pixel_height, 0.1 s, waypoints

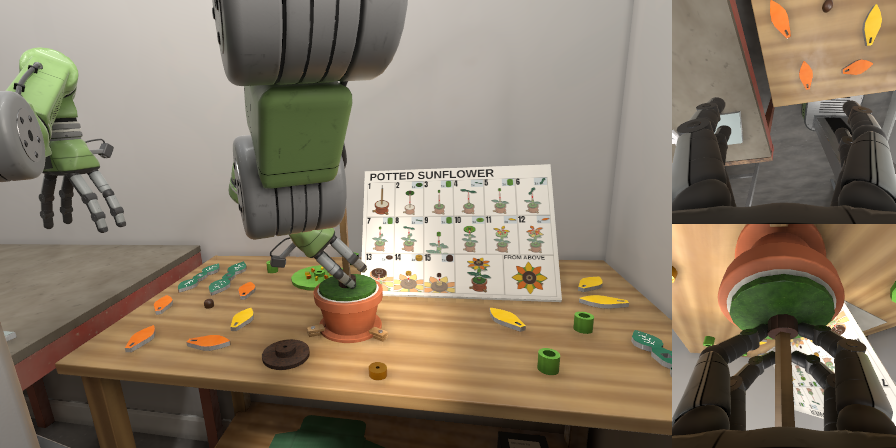R 10 288 718, 61 77 20, -30 -1 95, 29, tips 18 -23 147, 18 22 147, -18 15 145, -18 -15 145. L -481 154 720, 0 100 0, 92 0 -39, 126, tips 18 74 147, 18 -74 147, -18 -74 147, -18 74 147. Base. Camera 402, -2 26 97, 100 7 0

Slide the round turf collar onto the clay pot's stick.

R351271112500500500505t500497500i500503500m500503500r500497500 L083220247 B500500500
